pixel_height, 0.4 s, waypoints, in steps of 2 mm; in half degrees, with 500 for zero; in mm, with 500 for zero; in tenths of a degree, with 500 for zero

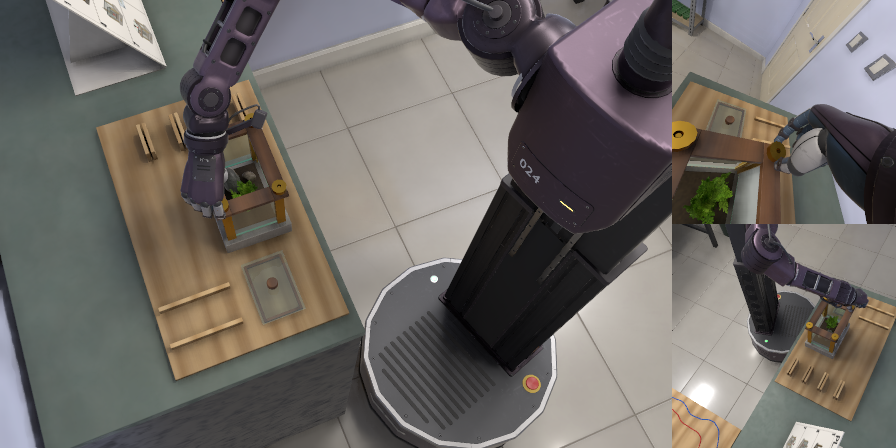R -164 1026 499, 0 100 0, -9 0 -100, 7, tips 4 25 105, 19 51 106, 6 37 60, -8 34 52, -18 34 48. Base. Camera 2066, 2 91 42, 100 -2 0

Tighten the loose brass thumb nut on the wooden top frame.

R218205520500500500493t510503498i494497498r500500500l500500500 B500500500
